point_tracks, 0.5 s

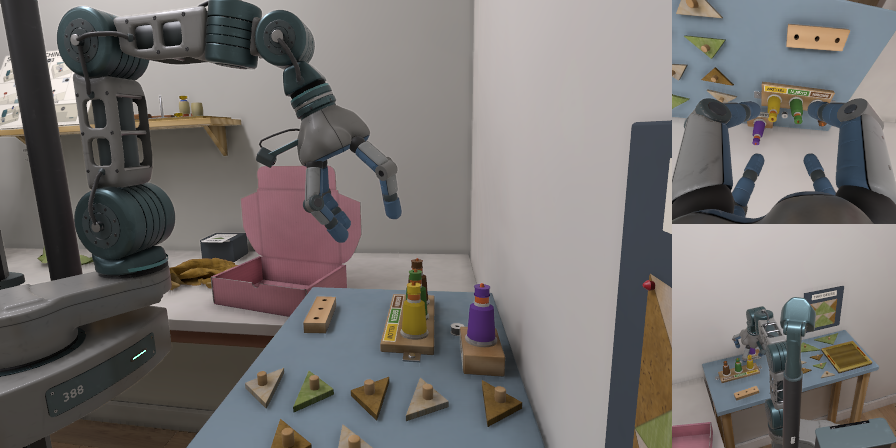R 43 -14 639, 42 89 15, 69 -43 58, 89, tips 0 -54 157, 54 0 158, 0 54 157, -54 0 157. Base. Camera 301, -5 -98 -20
0: (329.1, 136.7, 0.621)
1: (338.4, 229.5, 0.607)
2: (387.8, 198.3, 0.671)
3: (0.000, -0.054, 0.157)
4: (0.054, 0.000, 0.158)
5: (0.000, 0.054, 0.157)
6: (-0.054, 0.000, 0.157)
base: (0.000, 0.000, 0.000)

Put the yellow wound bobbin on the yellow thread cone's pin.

0: (322.1, 133.4, 0.625)
1: (330.5, 225.7, 0.611)
2: (380.6, 195.2, 0.675)
3: (0.000, -0.054, 0.158)
4: (0.055, 0.000, 0.158)
5: (0.000, 0.054, 0.158)
6: (-0.054, 0.000, 0.158)
